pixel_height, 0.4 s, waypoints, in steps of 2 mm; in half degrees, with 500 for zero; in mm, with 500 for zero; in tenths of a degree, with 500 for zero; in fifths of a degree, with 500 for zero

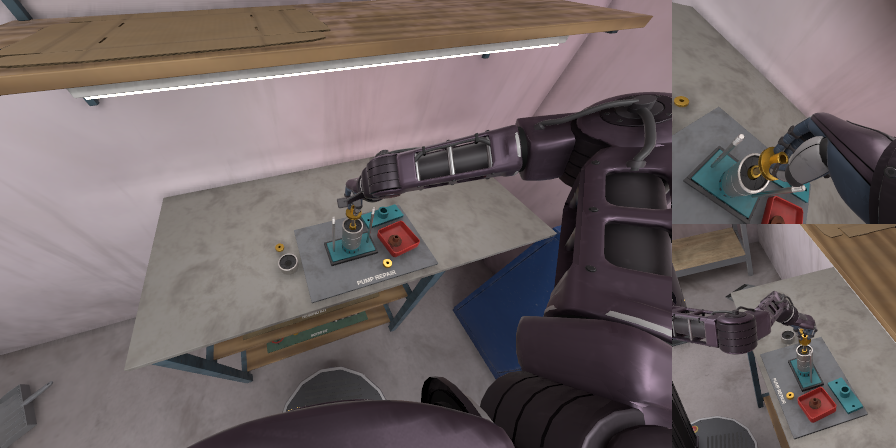R 46 425 386, 1 100 0, -30 1 95, 11, tips 13 28 104, 20 50 105, 5 51 106, -9 36 47, -18 35 43. Base. Head -7 52. Camera 1522, 0 78 62, 100 0 0

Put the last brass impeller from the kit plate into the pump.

R353212543500500500489t500511497i499495498m500493497r500499500l500500500 B500500500
